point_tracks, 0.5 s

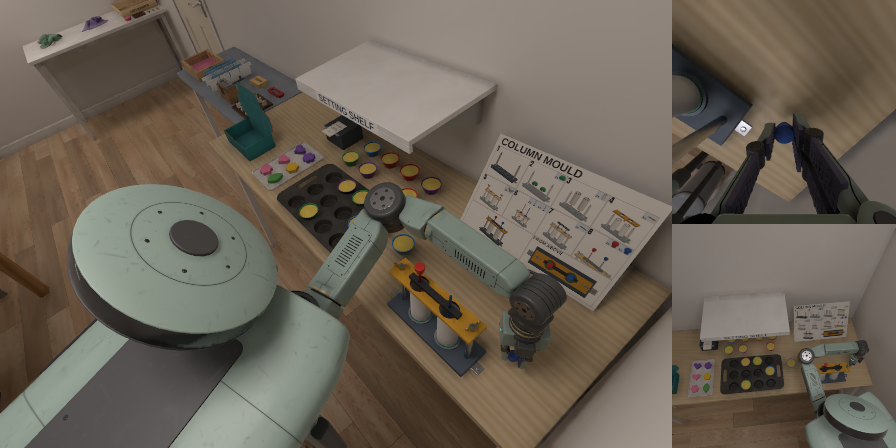R 399 294 839, 18 66 73, 95 7 -29, 21. Base. Camera 1764, -18 -66 -73
0: (522.8, 329.7, 0.751)
1: (502.6, 352.2, 0.845)
2: (522.6, 355.3, 0.833)
base: (0.000, 0.000, 0.000)

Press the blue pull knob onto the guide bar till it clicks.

0: (521.1, 286.9, 0.679)
1: (504.4, 317.7, 0.769)
2: (514.9, 318.2, 0.765)
